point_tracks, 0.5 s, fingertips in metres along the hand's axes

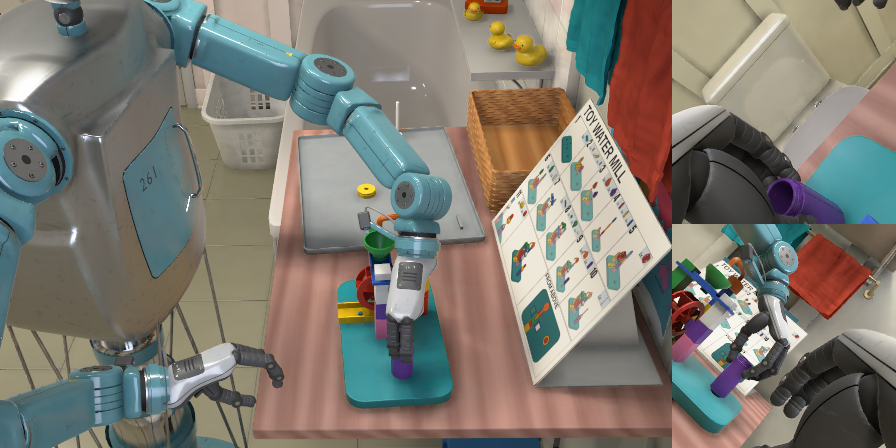R -107 229 1104, 67 47 58, 69 -69 -24, 36, tips 15 21 125, 21 72 125, 5 73 126. L 98 178 1183, 3 81 59, 16 -59 79, 26, tips 17 -26 124, 21 -66 125, 4 -67 125. Base. Camera 930, -4 -81 -59
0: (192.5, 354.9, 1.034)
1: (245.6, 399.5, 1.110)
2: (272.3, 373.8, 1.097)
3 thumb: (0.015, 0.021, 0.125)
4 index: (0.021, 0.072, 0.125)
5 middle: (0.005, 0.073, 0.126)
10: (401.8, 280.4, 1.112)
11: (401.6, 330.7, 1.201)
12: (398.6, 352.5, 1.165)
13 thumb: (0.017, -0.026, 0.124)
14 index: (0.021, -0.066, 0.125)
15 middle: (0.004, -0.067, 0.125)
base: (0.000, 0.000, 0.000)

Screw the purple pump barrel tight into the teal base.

0: (192.8, 354.8, 1.034)
1: (245.9, 399.4, 1.110)
2: (272.5, 373.8, 1.097)
4 index: (0.021, 0.073, 0.125)
5 middle: (0.004, 0.072, 0.125)
10: (401.5, 279.5, 1.110)
11: (401.2, 328.0, 1.203)
12: (400.1, 353.6, 1.160)
13 thumb: (0.017, -0.021, 0.125)
14 index: (0.022, -0.071, 0.126)
15 middle: (0.004, -0.071, 0.124)
